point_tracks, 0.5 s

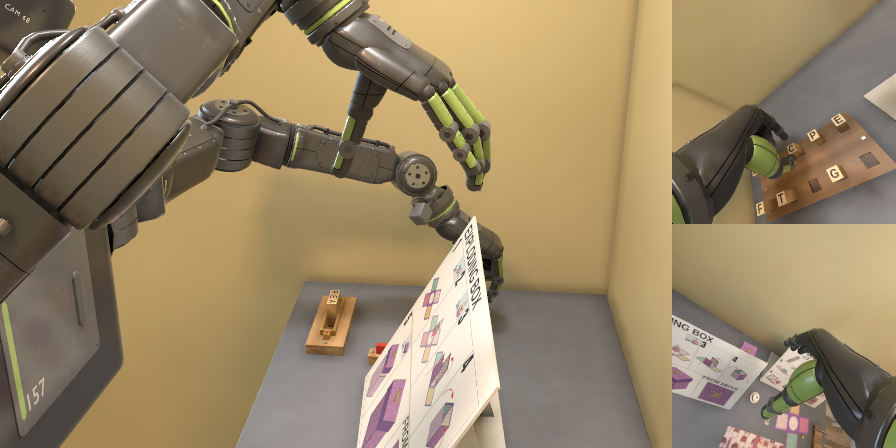R 63 -50 769, 2 93 38, 98 5 -18, 96, tips 15 -12 123, 21 106 124, 4 106 125, -13 107 122, -28 104 102. L 222 112 1396, 2 92 39, -99 -4 14, 14, tips 15 -26 124, 15 -68 126, 6 -43 74, -10 -40 66, -21 -39 59. Base. Camera 1504, -2 -93 -38
0: (407.4, 28.9, 0.724)
1: (341.3, 164.1, 0.779)
2: (472.6, 168.9, 0.759)
3: (0.015, -0.012, 0.123)
4: (0.021, 0.106, 0.124)
5: (0.004, 0.106, 0.125)
6: (-0.013, 0.107, 0.122)
7: (-0.028, 0.104, 0.102)
10: (477.6, 223.7, 1.349)
11: (463.2, 292.2, 1.398)
12: (484.9, 293.4, 1.393)
13: (0.015, -0.026, 0.124)
14: (0.015, -0.068, 0.126)
15: (0.006, -0.043, 0.074)
16: (-0.010, -0.040, 0.066)
17: (-0.021, -0.039, 0.059)
base: (0.000, 0.000, 0.000)

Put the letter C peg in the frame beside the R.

0: (407.3, 28.9, 0.724)
1: (341.3, 164.1, 0.779)
2: (472.7, 168.8, 0.759)
10: (476.6, 228.0, 1.353)
11: (464.3, 296.3, 1.401)
12: (482.0, 297.3, 1.397)
13: (0.015, -0.030, 0.124)
14: (0.015, -0.062, 0.126)
15: (0.006, -0.044, 0.074)
16: (-0.010, -0.041, 0.066)
17: (-0.021, -0.040, 0.058)
